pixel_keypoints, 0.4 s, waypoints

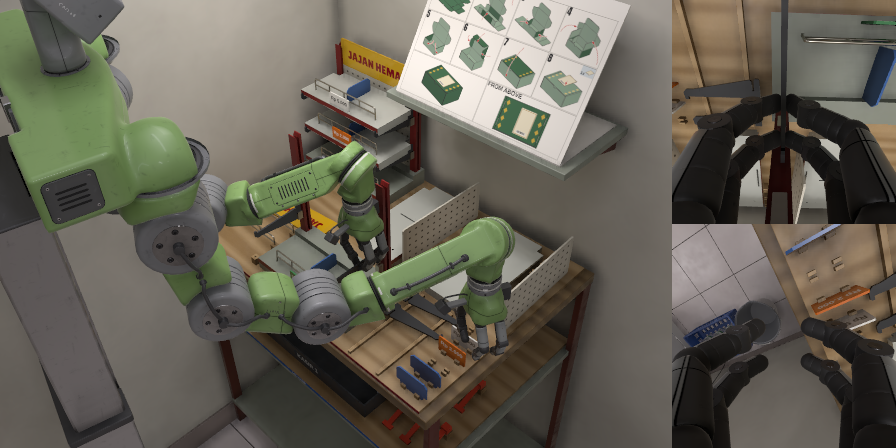R 273 225 1397, 7 78 62, -30 -58 76, 30, tips 19 -23 146, 18 23 146, -18 23 147, -18 -23 146. L 62 74 1548, 12 72 68, -68 -44 59, 0, tips 19 6 146, 18 -7 146, -18 -7 146, -18 6 145. Base. Camera 2062, -6 -76 -64

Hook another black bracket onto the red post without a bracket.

R645607500648691498635661501t500500500i500501500m500500500r500500500 L525489502527548502534554502t500475484i500536475m500534476r500469480 B500500500
